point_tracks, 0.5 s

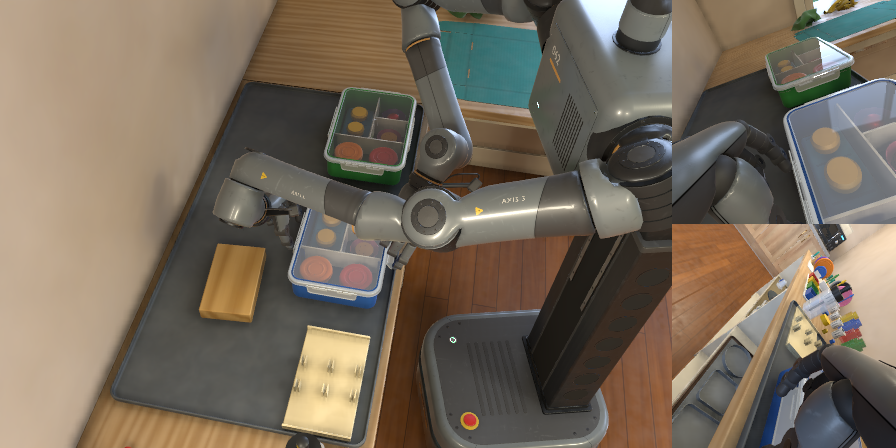R 121 50 1329, -30 55 77, -32 70 -63, 33, tips 18 13 123, 27 80 125, 6 44 75, -13 40 67. L -90 12 1354, 29 65 70, -6 75 -66, 33, tips 16 -13 123, 27 -81 125, 6 -44 74, -13 -40 66. Camera 1126, 0 -63 -78
0: (420.8, 213.9, 1.236)
1: (399.9, 238.5, 1.345)
2: (392.7, 258.1, 1.312)
3: (0.018, 0.013, 0.123)
4: (0.027, 0.080, 0.125)
5: (0.006, 0.044, 0.075)
6: (-0.013, 0.040, 0.067)
10: (269.1, 188.0, 1.270)
11: (289.1, 238.9, 1.336)
12: (291.9, 219.0, 1.372)
13: (0.016, -0.013, 0.123)
14: (0.027, -0.081, 0.125)
15: (0.006, -0.044, 0.074)
16: (-0.013, -0.040, 0.066)

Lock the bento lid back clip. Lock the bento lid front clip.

0: (416.5, 213.2, 1.237)
1: (395.4, 237.5, 1.347)
2: (388.1, 257.0, 1.314)
3: (0.013, 0.013, 0.123)
4: (0.026, 0.080, 0.125)
10: (272.5, 188.9, 1.270)
11: (292.7, 239.8, 1.337)
12: (295.6, 220.0, 1.372)
13: (0.017, -0.012, 0.124)
14: (0.027, -0.079, 0.125)
